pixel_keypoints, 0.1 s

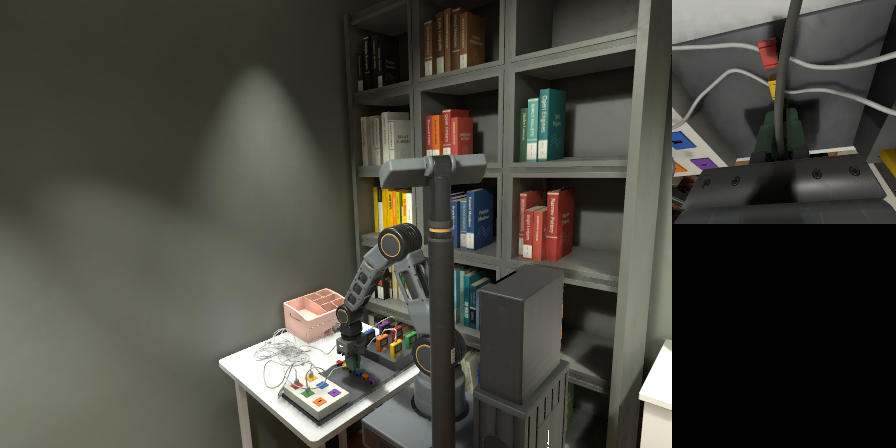R 58 479 1303, 7 98 18, 74 -17 65, 11. Base. Camera 762, -6 -98 -18

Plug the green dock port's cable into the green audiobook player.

R514658499514709502518705497 B500500500
